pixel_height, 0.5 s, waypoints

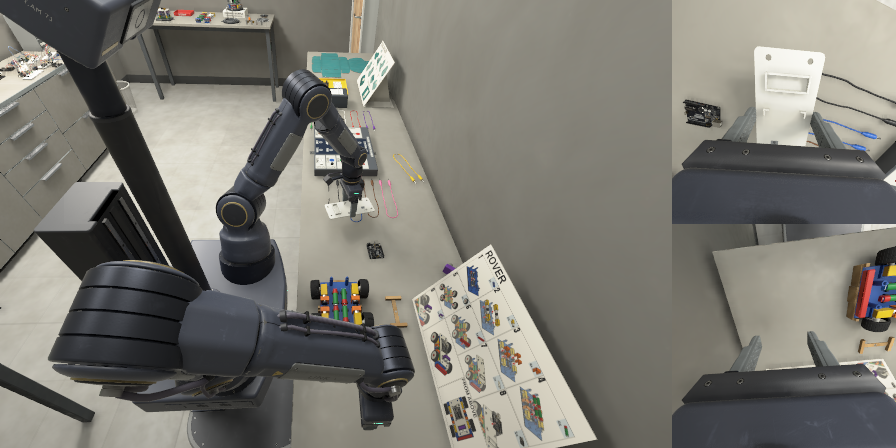R 87 661 172, 0 100 0, -3 0 100, 66. L 80 771 855, 0 100 0, -29 0 96, 79. Base. Camera 853, 3 71 70, 100 -4 0

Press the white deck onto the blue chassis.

R366402192 L356234100500435500490 B500500500
